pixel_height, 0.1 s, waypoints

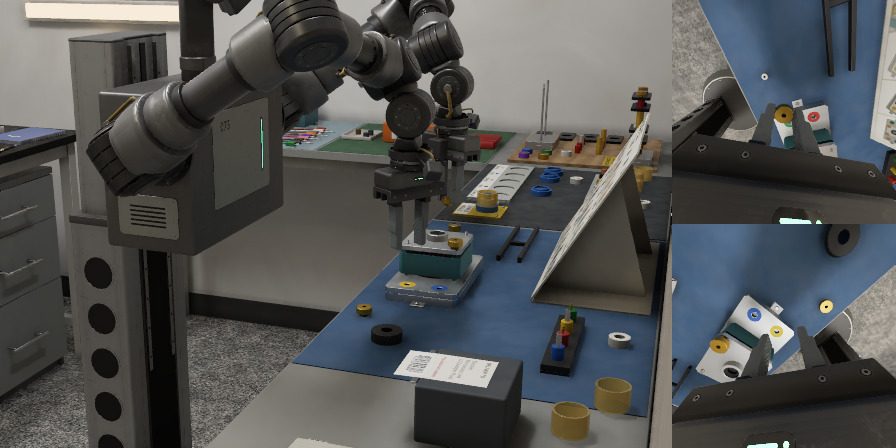R 117 451 1483, 0 100 0, -83 0 -56, 38. L 214 446 1754, 0 100 -1, 65 -1 -76, 25. Base. Camera 566, 0 28 96, 100 0 0

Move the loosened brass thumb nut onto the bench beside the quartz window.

R424232120500586500500 L439192110500586499495 B500500499
